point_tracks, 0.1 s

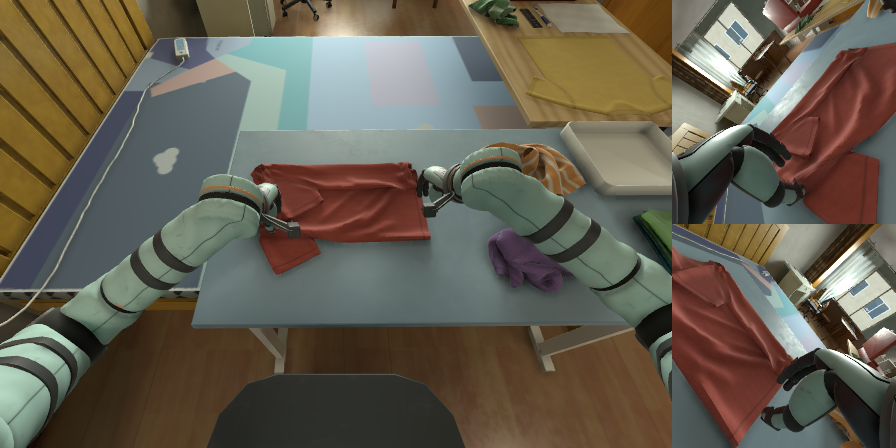R 184 -46 613, 1 53 85, -19 -83 52, 33, tips 13 17 104, 17 62 105, 3 62 105. L -121 -11 584, -1 52 85, -3 85 -52, 32, tips 13 -17 105, 18 -61 105, 4 -62 105. Base. Head 0 50. Camera 1370, 0 -55 -83
0: (442.7, 158.9, 0.511)
1: (429.7, 211.2, 0.599)
2: (420.7, 190.6, 0.626)
3: (0.013, 0.017, 0.104)
4: (0.017, 0.062, 0.105)
5: (0.003, 0.062, 0.105)
10: (260.1, 177.5, 0.482)
11: (271.0, 229.0, 0.571)
12: (274.7, 206.4, 0.598)
13: (0.013, -0.017, 0.105)
14: (0.018, -0.061, 0.105)
15: (0.004, -0.062, 0.105)
base: (0.000, 0.000, 0.000)
head: (0.001, 0.874)

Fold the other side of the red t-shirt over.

0: (443.4, 167.3, 0.508)
1: (429.2, 219.6, 0.594)
2: (422.8, 198.4, 0.623)
4: (0.017, 0.062, 0.106)
5: (0.004, 0.062, 0.106)
10: (267.2, 192.8, 0.476)
11: (278.2, 243.5, 0.564)
12: (278.7, 220.1, 0.592)
13: (0.013, -0.016, 0.105)
14: (0.018, -0.062, 0.106)
head: (0.003, 0.871)
